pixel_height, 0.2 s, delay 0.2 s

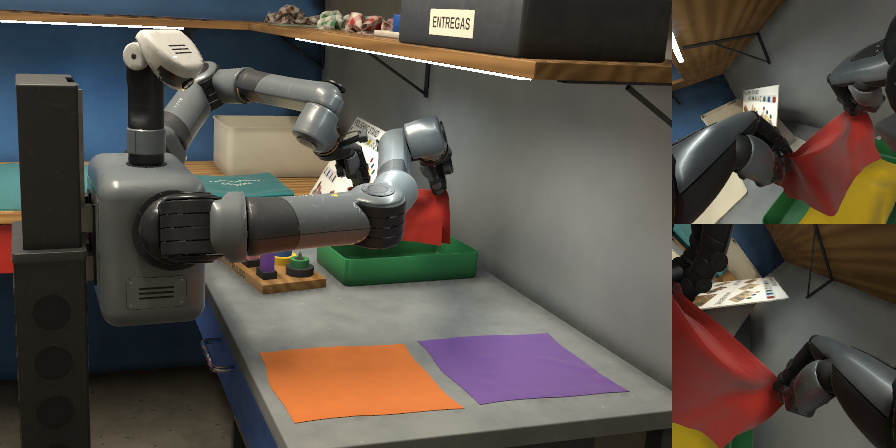R 239 365 1828, 32 88 35, 6 -38 92, 0, tips 14 40 121, 23 45 123, 6 53 120, -14 42 56. L 71 364 1808, 36 91 21, -17 29 -94, 0, tips 16 -47 120, 25 -62 125, 6 -62 122, -14 -43 57. Base. Camera 549, 1 24 97, 100 -5 0

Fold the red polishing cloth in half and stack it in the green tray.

R430186179501489495500t507522490i499487494m500497498r500499501 L357186181499489496500t504479489i499516493m500509496r500500500 B500500500
